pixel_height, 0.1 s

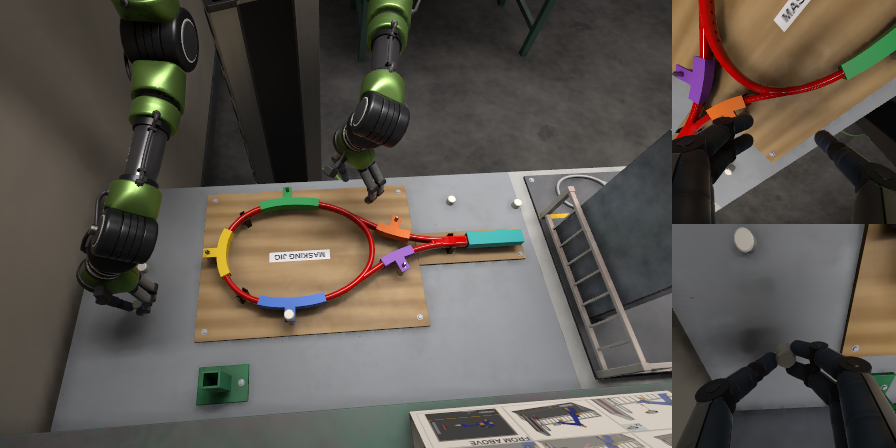R -378 751 206, 0 98 -18, 100 1 9, 9, tips 0 -14 145, 12 15 146, -12 8 146. L 65 710 465, 14 98 -11, -69 18 71, 63, tips 0 41 145, 12 -39 147, -12 -39 147. Base. Camera 825, 2 89 46, 100 -2 0

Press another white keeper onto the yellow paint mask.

R162277089500481499491t500508498i500492497m500495498 L357184115500500500501t500501500i500500500m500500500 B500500500
